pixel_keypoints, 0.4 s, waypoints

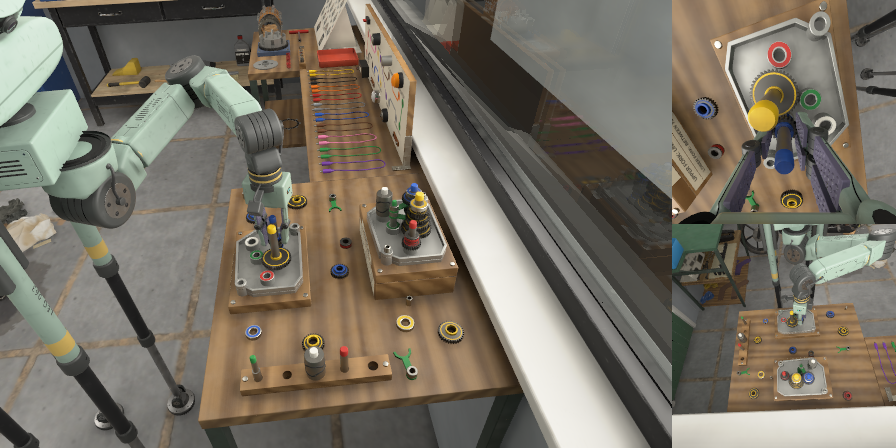R -130 22 946, 3 76 65, -98 -11 17, 29. Base. Camera 708, -3 -76 -65

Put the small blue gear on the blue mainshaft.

R431446500452517499425511501 B500500500
